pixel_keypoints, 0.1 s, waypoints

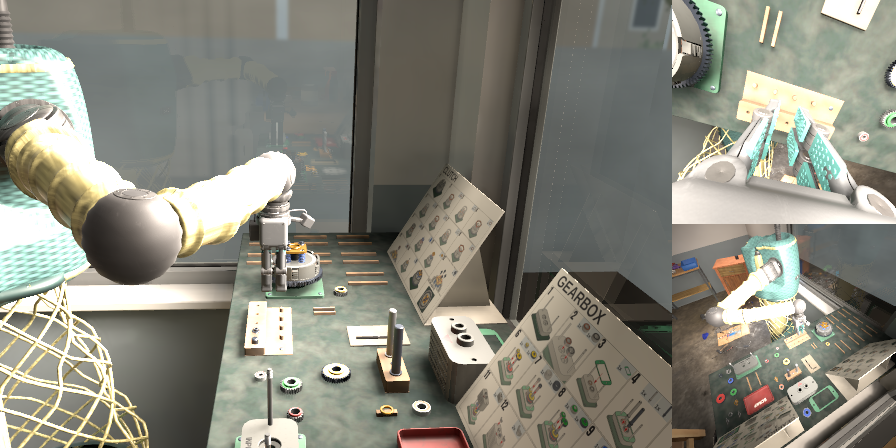R -131 117 1246, -3 94 33, 10 34 -94, 22. Base. Camera 640, 3 -94 -33

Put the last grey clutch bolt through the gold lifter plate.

R430526474430600475430614474 B500500500
